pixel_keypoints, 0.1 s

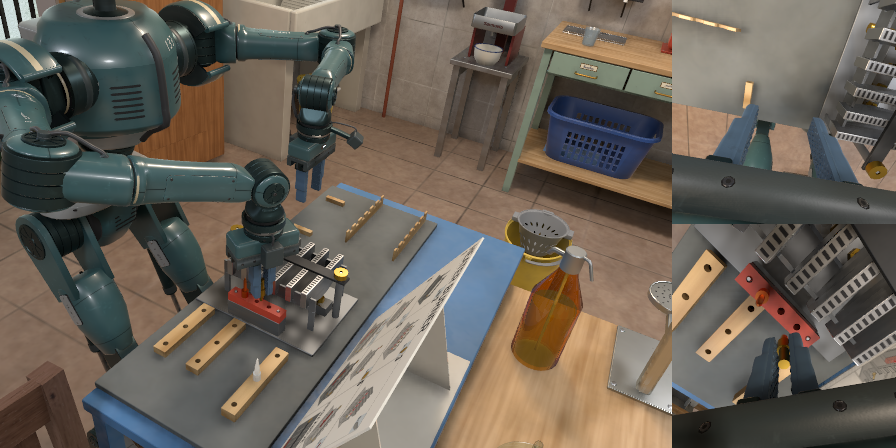R -128 111 971, -10 83 55, 85 -22 48, 12. L -56 -70 1159, -10 83 56, -48 45 -75, 50. Base. Camera 759, 10 -83 -56

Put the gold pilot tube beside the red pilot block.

R423506521416592523427587517 L477368500
